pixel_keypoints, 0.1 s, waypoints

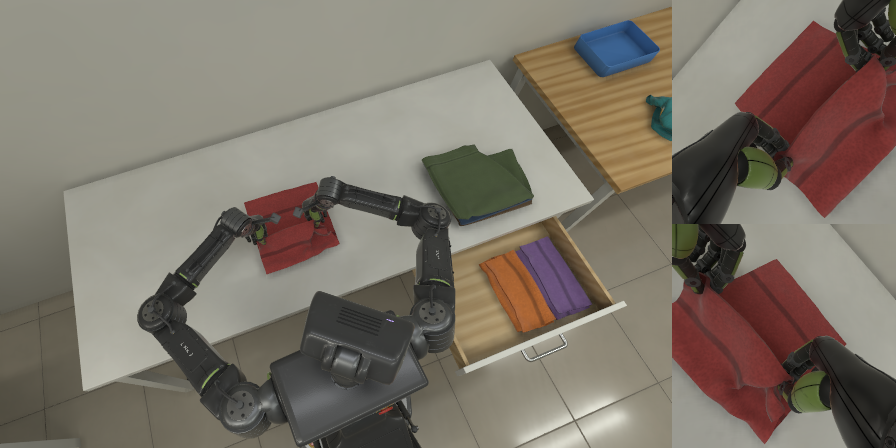R -64 4 1328, 14 71 69, -59 -50 64, 0, tips 14 50 120, 23 57 126, 4 58 126, -13 51 121, -28 53 109. L -232 58 1305, 15 70 70, 8 69 -72, 0, tips 17 -48 121, 21 -57 125, 4 -53 124, -12 -51 121, -28 -53 109. Base. Camera 2066, -2 -43 -90

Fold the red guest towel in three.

R472458502481501502477497502t507528482i497476489m501488494r500501500l500502500 L416484503427528503427521503t504470481i498523490m501509496r500500500l500499500 B500500500
